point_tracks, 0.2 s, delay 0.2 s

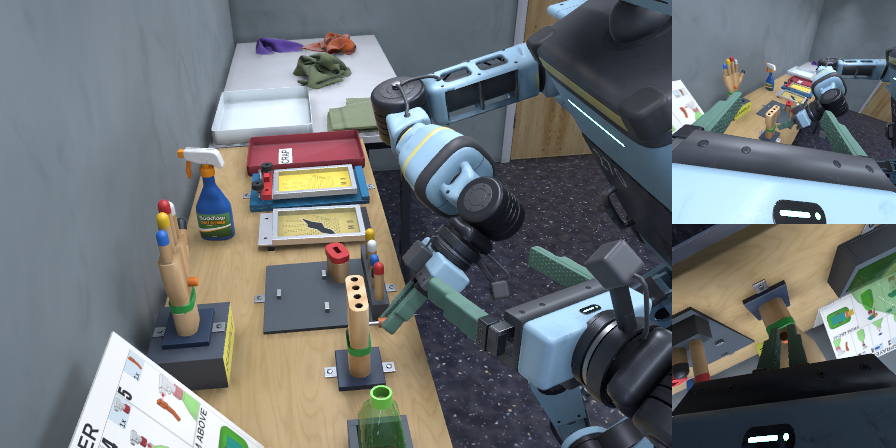R 77 137 839, -64 75 17, 7 27 -96, 11. L 146 48 550, -46 -36 81, 89 -22 41, 110. Base. Camera 636, -5 -86 -51
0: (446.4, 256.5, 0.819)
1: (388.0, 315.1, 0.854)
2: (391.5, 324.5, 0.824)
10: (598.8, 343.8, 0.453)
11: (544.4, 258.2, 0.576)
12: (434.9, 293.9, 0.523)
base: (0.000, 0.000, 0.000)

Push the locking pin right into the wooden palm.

0: (430.3, 259.4, 0.819)
1: (371.7, 318.4, 0.848)
2: (373.5, 324.6, 0.829)
10: (598.2, 344.2, 0.453)
11: (544.0, 258.5, 0.576)
12: (434.4, 294.3, 0.523)
